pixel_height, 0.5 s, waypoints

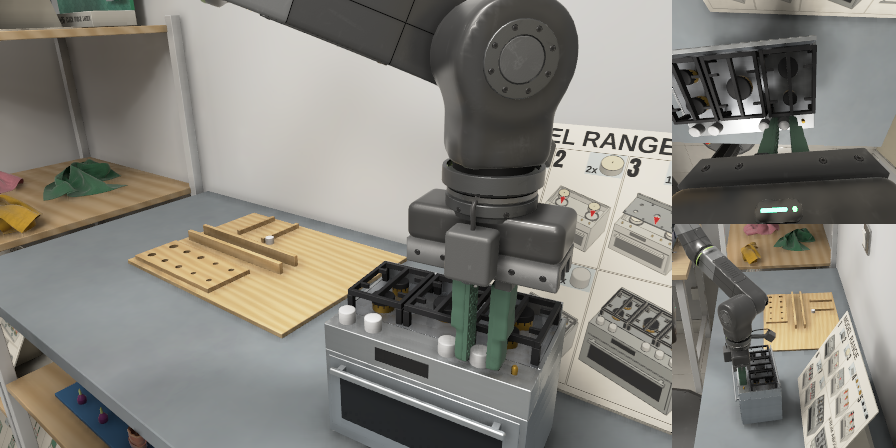R 106 249 360, 0 100 0, 83 0 -56, 15. Base. Camera 393, -1 36 93, 100 4 0

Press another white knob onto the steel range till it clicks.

R480333155500500500515 B500500500
